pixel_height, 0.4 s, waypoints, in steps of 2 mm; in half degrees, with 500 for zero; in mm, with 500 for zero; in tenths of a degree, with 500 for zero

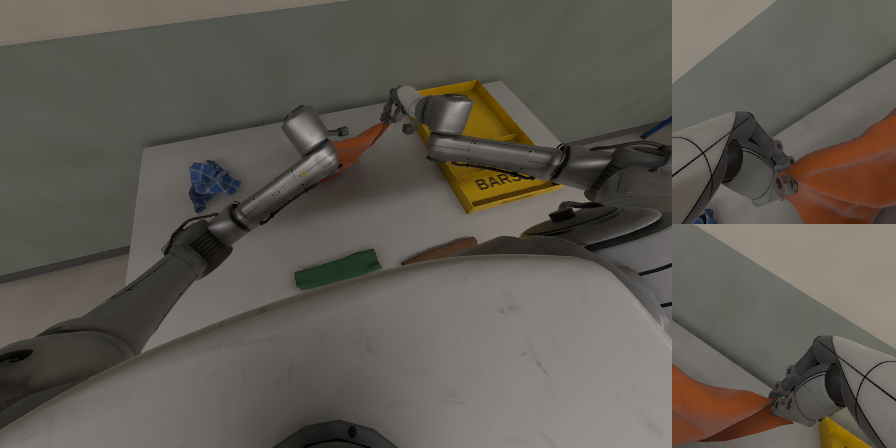R 157 486 603, -25 90 36, -33 -43 84, 0, tips 17 42 135, 26 53 135, 6 52 136, -11 47 60. L -85 511 509, -1 99 16, 31 15 -94, 0, tips 17 -40 135, 27 -52 135, 7 -52 135, -11 -47 60. Base. Camera 1461, 0 90 43, 100 0 0

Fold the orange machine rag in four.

R378106506500503497500t503521492i497490496m500491495r500500500 L294132500507500503500t502480492i496509496m498509495r500500500 B500500500
